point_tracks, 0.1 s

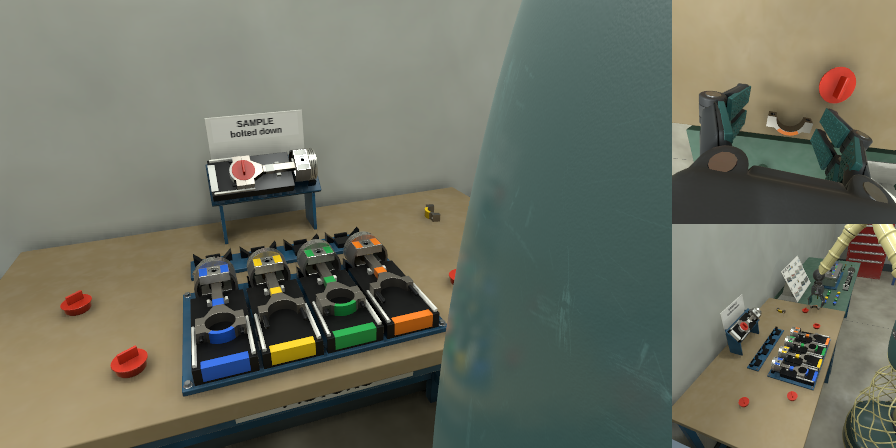R 429 0 947, 2 91 41, -17 -40 90, 88. Base. Camera 473, -4 -91 -41
0: (541.1, 170.2, 0.897)
1: (546.7, 233.6, 0.898)
2: (518.0, 213.5, 0.995)
base: (0.000, 0.000, 0.000)

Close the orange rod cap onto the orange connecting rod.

0: (552.3, 168.6, 0.917)
1: (559.5, 230.3, 0.919)
2: (527.2, 211.1, 1.015)
